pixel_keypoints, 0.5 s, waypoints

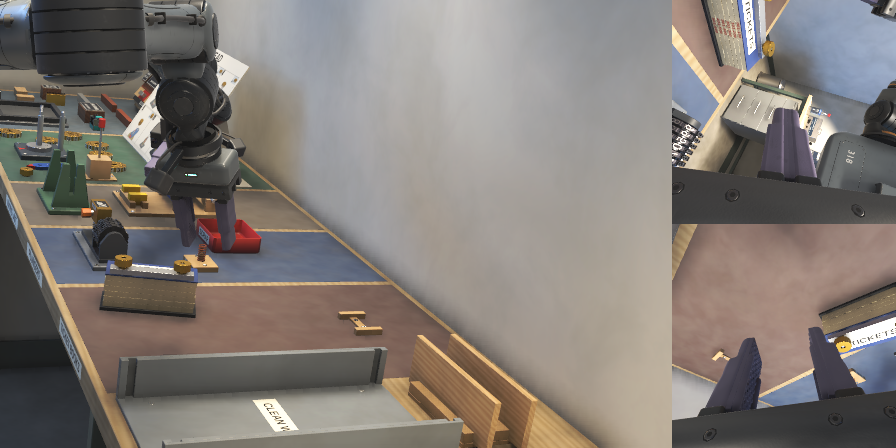R -170 16 1357, 5 84 54, -97 -8 22, 45. L -283 -85 1605, -28 55 -79, 6 -81 -58, 0. Base. Camera 577, 15 -95 -28

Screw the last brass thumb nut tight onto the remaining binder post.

done
